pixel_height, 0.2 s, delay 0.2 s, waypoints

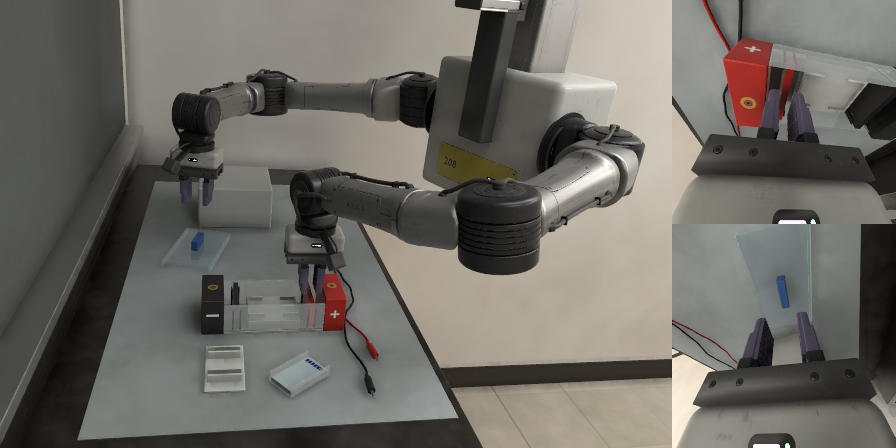R -244 445 1101, 0 100 0, -100 0 7, 32. L 3 500 880, 0 100 0, -98 0 -18, 14. Base. Camera 573, 4 40 92, 100 -10 0

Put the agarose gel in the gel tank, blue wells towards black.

R197225062499499500500 L309295092500546500540 B500500500
